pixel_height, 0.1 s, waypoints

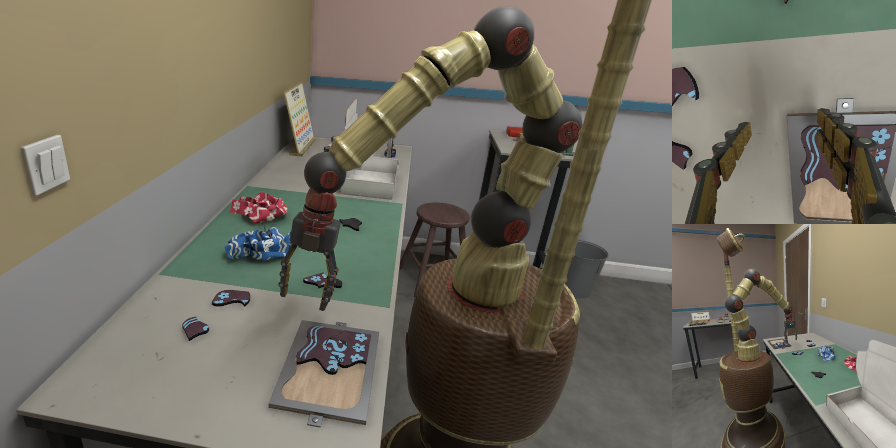R -40 576 843, -12 99 -4, 97 11 -20, 79. Base. Camera 653, 2 43 90, 100 -5 0

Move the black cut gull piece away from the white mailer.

R301273084497536505500 B500499500
